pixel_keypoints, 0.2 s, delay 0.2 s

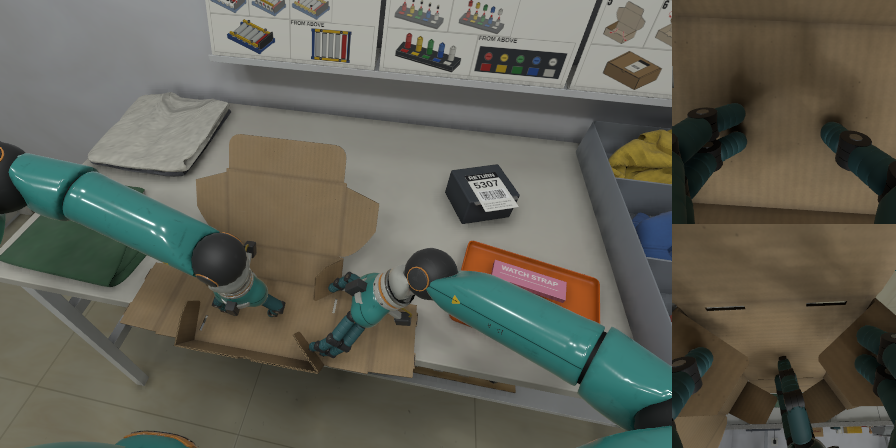R -13 165 689, -62 41 67, -19 75 -63, 105, tips 0 -62 146, 12 60 147, -12 61 146. L -157 160 730, 1 48 88, 98 17 -10, 54, tips 0 36 145, 12 -36 147, -12 -35 147. Base. Camera 1477, -1 -65 -76

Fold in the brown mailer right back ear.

R516603529482585529465683521t500494500i500505500m500507500 L404598515440635512395622513t500512501i500500500m500489501 B500500500
